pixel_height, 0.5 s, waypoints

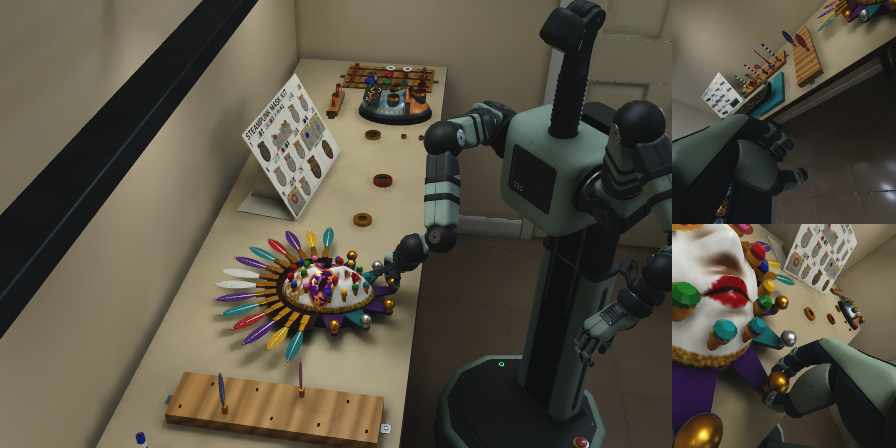R 125 1188 1375, -1 100 -1, -24 0 97, 20, tips 12 22 105, 20 54 105, 5 54 105, -8 36 47. L 470 1010 964, 0 100 0, 95 0 33, 27, tips 13 -20 104, 18 -58 105, 3 -59 105, -10 -59 102. Base. Camera 1249, -1 59 81, 100 1 0

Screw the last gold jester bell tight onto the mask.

R392281063501375500517t501493500i500510500m500510500r500498506 L592350240500500500499t500500500i500500500m500500500r500500501 B500500500
